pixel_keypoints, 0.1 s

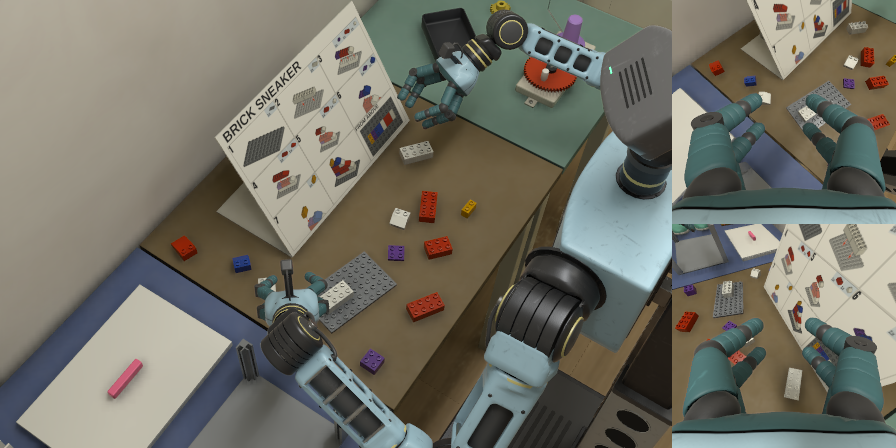R 153 -220 1669, -74 64 21, -48 -72 50, 42, tips 19 -29 131, 19 30 131, -19 30 131, -19 -30 131. L -73 110 1455, -5 -28 96, 100 -9 2, 44, tips 19 30 131, 19 -30 131, -19 -31 131, -19 31 131. Base. Camera 1446, -2 -56 -83

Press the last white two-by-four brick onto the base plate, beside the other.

R627293531584367537571330539t500499501i500501500m500501500r500499500 L433656477464608475422605479t500500500i500499500m500500500r500500500
